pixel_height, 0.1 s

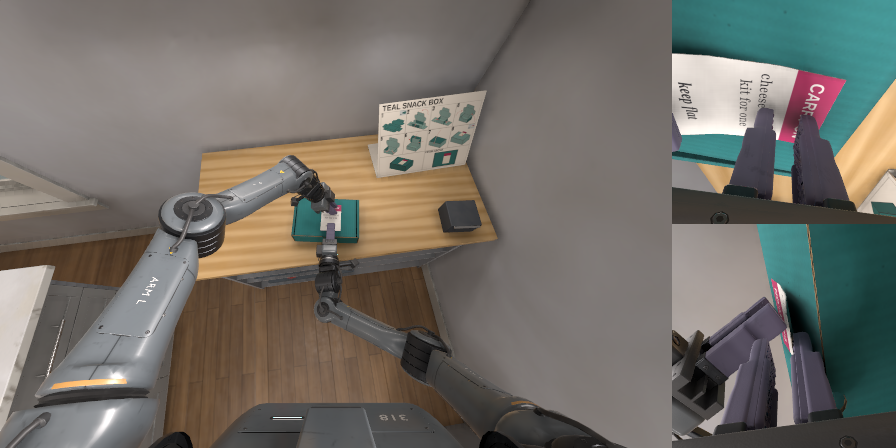R -18 779 286, 3 23 97, -1 97 -23, 16. L -11 780 365, 42 91 -2, 3 0 100, 18. Base. Head 0 69. Camera 874, 0 93 36, 100 0 0

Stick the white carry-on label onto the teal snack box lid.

R330228095500500500501 L332209091500500500501 B500500500
